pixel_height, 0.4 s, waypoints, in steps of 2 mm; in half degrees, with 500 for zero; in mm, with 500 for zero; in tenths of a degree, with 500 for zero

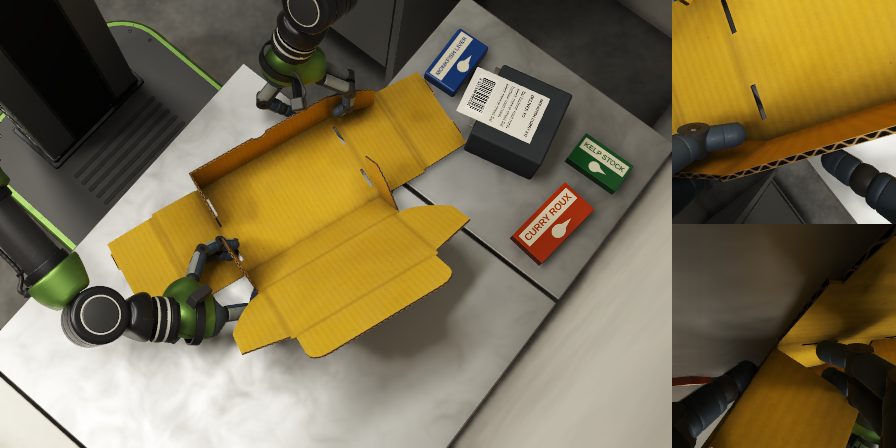R -121 1222 252, 55 56 62, -74 -2 68, 44, tips 0 -28 144, 12 32 145, -12 35 146. L -22 1221 487, 27 93 -26, -96 25 -10, 49, tips 0 34 131, 12 -33 134, -12 -31 132. Base. Camera 2030, 1 97 25, 100 -1 0

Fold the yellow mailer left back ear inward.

R245266404499500498484t500522493i500482497m500484497 L316141402511538490488t500494497i500500500m500505498 B500501500
